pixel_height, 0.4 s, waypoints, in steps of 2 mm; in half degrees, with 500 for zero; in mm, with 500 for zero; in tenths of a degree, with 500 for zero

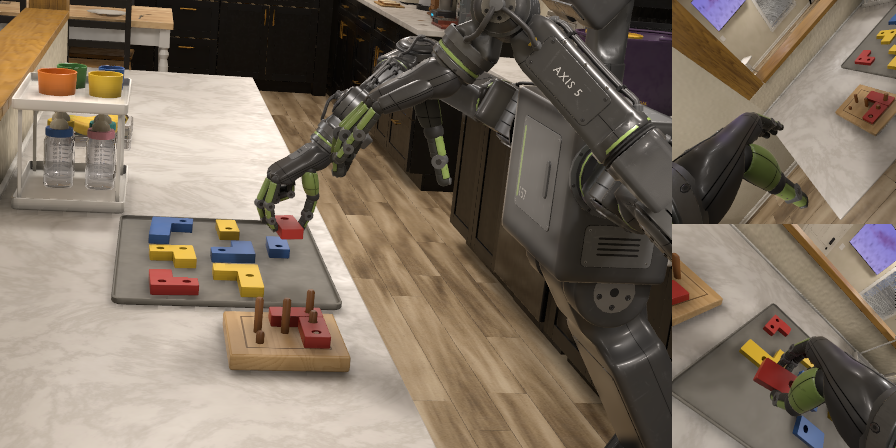R -36 527 1823, -2 100 0, -96 -2 -29, 33, tips 15 23 124, 24 71 125, 6 71 125, -10 41 57, -21 40 52. L 91 290 1258, 0 100 0, 99 0 -14, 96, tips 15 12 123, 21 -106 124, 4 -106 125, -13 -107 122, -28 -104 102. Base. Camera 1555, 2 28 96, 100 -9 0

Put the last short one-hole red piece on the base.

R283240516501443500485t502520494i499489498m499489497r500500500l500501499 L391169632 B500500500
